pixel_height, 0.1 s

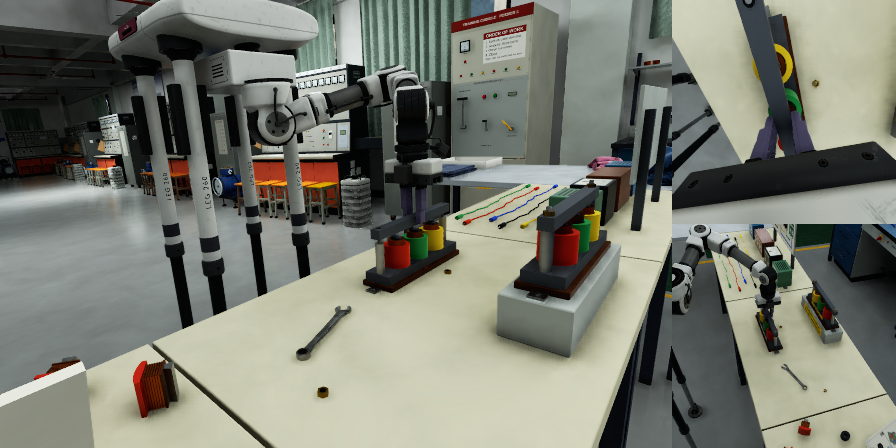R 152 196 791, 1 100 0, 71 0 -70, 21. Base. Camera 312, -2 25 97, 100 7 0

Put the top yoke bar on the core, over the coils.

R413219110500500500480 B500500500
